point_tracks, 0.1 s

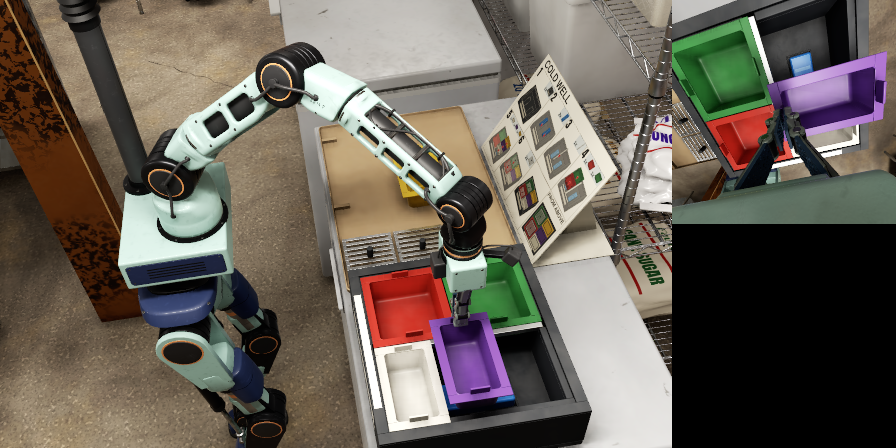R 223 164 1367, 9 70 71, 12 70 -70, 3. Base. Camera 1316, -9 -69 -72
0: (460.6, 270.4, 1.282)
1: (457.3, 308.7, 1.375)
2: (460.3, 318.8, 1.359)
base: (0.000, 0.000, 0.000)

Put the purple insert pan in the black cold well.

0: (461.9, 277.2, 1.299)
1: (458.8, 315.5, 1.391)
2: (461.4, 324.1, 1.377)
